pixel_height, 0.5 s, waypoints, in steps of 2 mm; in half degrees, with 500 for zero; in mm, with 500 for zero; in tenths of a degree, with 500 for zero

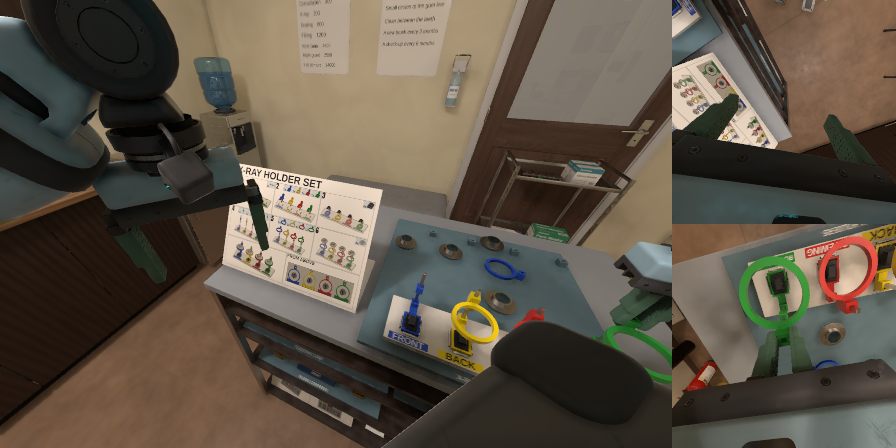R 458 321 194, 0 100 0, -92 0 38, 15. L -154 196 206, 0 100 0, -89 0 -45, 110. Base. Camera 1357, 0 59 81, 100 0 0

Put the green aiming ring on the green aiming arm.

R626321513500500500494 L213253580 B500500500
